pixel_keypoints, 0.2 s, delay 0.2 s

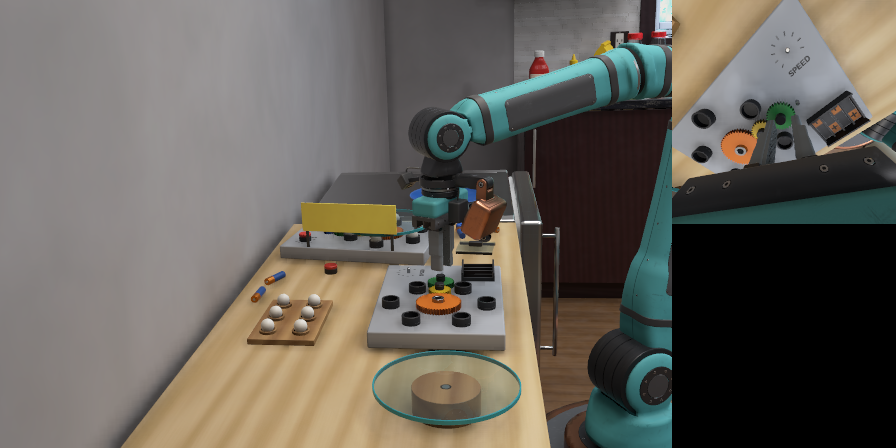R 185 65 1382, 6 96 27, 62 -25 74, 22. Camera 1392, -6 -96 -28

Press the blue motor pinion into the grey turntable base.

R610428586602524588620516581
